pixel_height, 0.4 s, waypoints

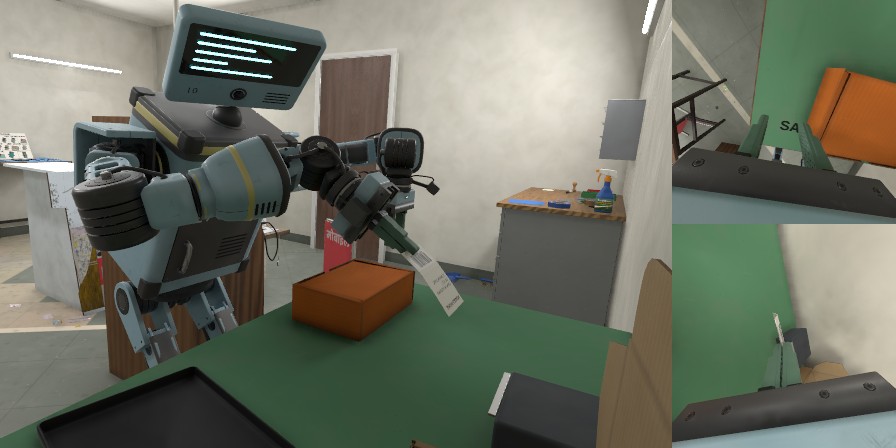R 121 165 644, 73 59 -36, 50 -81 -31, 0. L 151 236 1013, 0 100 0, -55 0 -84, 44. Base. Camera 358, 1 20 98, 100 -4 0

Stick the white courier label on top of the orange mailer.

R369229191505501508499 L393238122 B500500500
